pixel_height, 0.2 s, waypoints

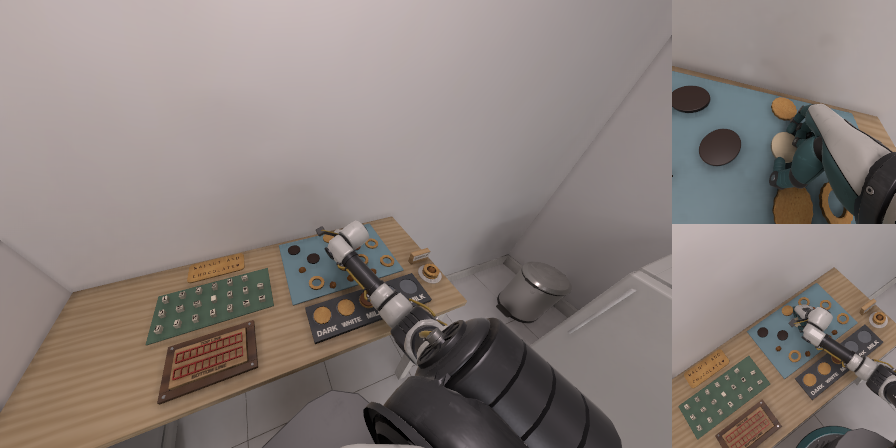R -2 653 601, -24 97 -1, 0 1 100, 27, tips 16 18 107, 16 76 108, 6 44 73, -10 40 65, -22 39 59. Base. Camera 661, 0 65 76, 100 -1 0

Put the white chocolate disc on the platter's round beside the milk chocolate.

R333249020500500500485t501505499i501496499m500500497r500500497l501500498 B500500500
